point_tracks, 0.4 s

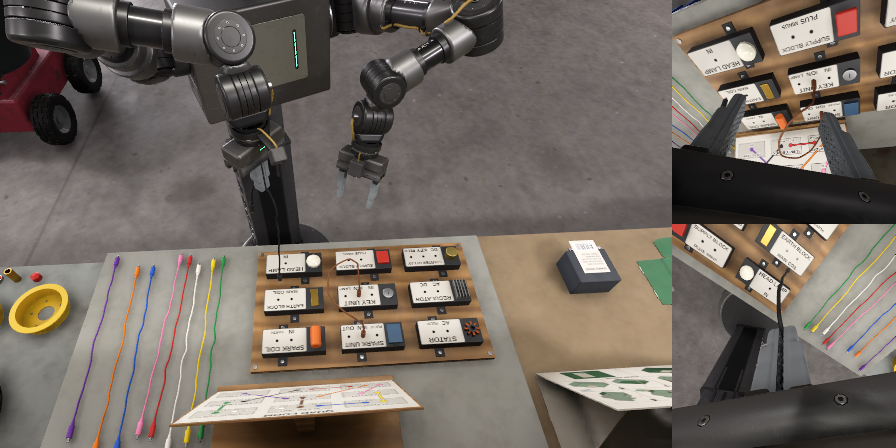R -149 -82 810, 0 61 79, -61 62 -49, 3. L 47 -65 1005, -16 82 56, 89 37 -28, 70. Base. Camera 1032, 0 -62 -79
0: (251.2, 135.1, 0.716)
1: (264.7, 179.0, 0.816)
2: (256.8, 185.4, 0.805)
10: (363.5, 152.7, 0.938)
11: (370.3, 203.1, 0.992)
12: (337.9, 190.6, 1.018)
base: (0.000, 0.000, 0.000)

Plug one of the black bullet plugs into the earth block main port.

0: (251.4, 134.9, 0.716)
1: (264.5, 179.2, 0.815)
2: (257.5, 184.9, 0.806)
10: (363.6, 152.7, 0.938)
11: (370.4, 203.0, 0.992)
12: (338.1, 190.6, 1.018)
base: (0.000, 0.000, -0.019)
